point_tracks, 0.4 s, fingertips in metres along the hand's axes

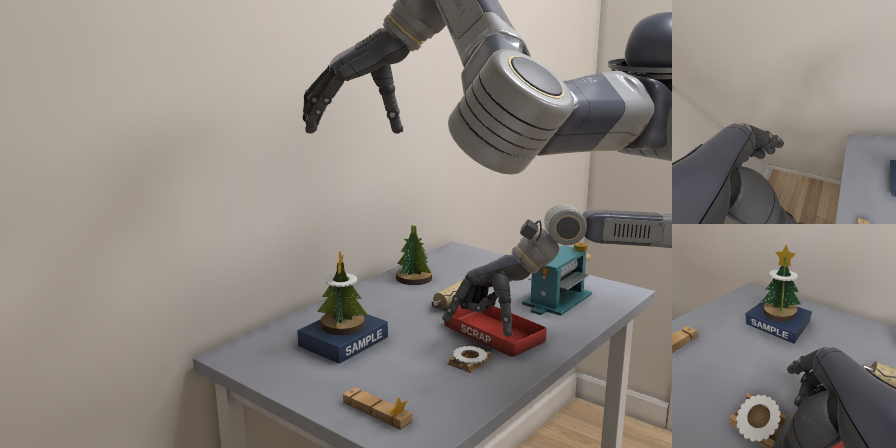R 256 179 1329, -25 96 -13, -83 -14 54, 72, tips 15 -12 123, 16 106 124, 6 43 76, -10 40 66, -21 39 59. L 27 -142 1027, -4 90 44, 100 6 -4, 96, tips 15 12 123, 21 -106 124, 4 -106 125, -13 -107 122, -28 -104 102. Base. Camera 652, -4 -95 -31
0: (490.5, 257.9, 1.344)
1: (500.0, 327.3, 1.304)
2: (452.8, 316.4, 1.354)
3 thumb: (0.015, -0.012, 0.123)
4 index: (0.016, 0.106, 0.124)
5 middle: (0.006, 0.043, 0.076)
6 ring: (-0.010, 0.040, 0.066)
7 little: (-0.021, 0.039, 0.059)
10: (358.2, 35.5, 0.974)
11: (395.4, 124.1, 1.024)
12: (312.9, 119.6, 1.029)
13 thumb: (0.015, 0.012, 0.123)
14 index: (0.021, -0.106, 0.124)
15 middle: (0.004, -0.106, 0.125)
16 ring: (-0.013, -0.107, 0.122)
17 little: (-0.028, -0.104, 0.102)
base: (0.000, 0.000, 0.000)

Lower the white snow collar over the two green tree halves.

0: (487.2, 272.0, 1.342)
1: (492.0, 340.9, 1.306)
2: (453.8, 331.6, 1.347)
3 thumb: (0.015, -0.001, 0.125)
4 index: (0.015, 0.094, 0.125)
5 middle: (0.007, 0.043, 0.074)
10: (358.5, 35.5, 0.974)
11: (395.5, 124.1, 1.024)
12: (313.0, 119.5, 1.029)
